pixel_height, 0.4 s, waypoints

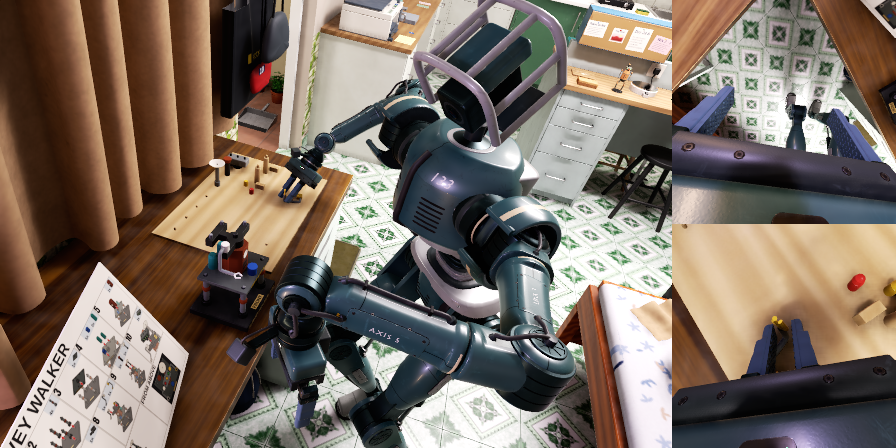R -28 899 1246, -50 76 -42, -75 -14 65, 19. L 25 639 414, 0 100 0, -37 0 93, 110. Base. Camera 930, 9 62 78, 99 -15 0

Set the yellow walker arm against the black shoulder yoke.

R284195032500500500481 B500500500
